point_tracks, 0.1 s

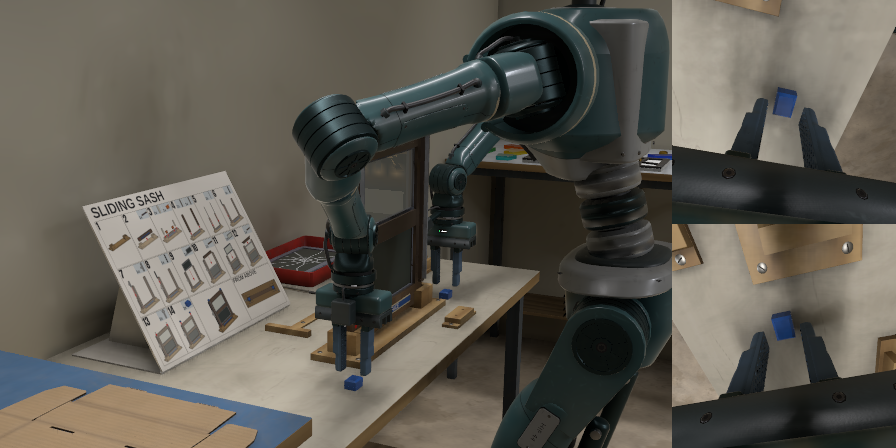R 228 114 1910, 1 98 22, -90 -9 43, 32. L 27 219 1436, 0 98 20, 89 10 -45, 32. Base. Camera 558, 0 -98 -21
0: (446.1, 221.3, 1.884)
1: (457.1, 279.2, 1.899)
2: (433.2, 276.4, 1.921)
10: (352.6, 289.3, 1.411)
11: (367.3, 366.3, 1.424)
12: (337.5, 360.8, 1.448)
base: (0.000, 0.000, 0.000)

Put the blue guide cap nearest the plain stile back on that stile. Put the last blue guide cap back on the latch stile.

0: (446.0, 229.5, 1.887)
1: (456.8, 287.3, 1.902)
2: (433.0, 284.3, 1.924)
10: (353.8, 300.7, 1.415)
11: (367.8, 377.4, 1.428)
12: (338.1, 371.5, 1.452)
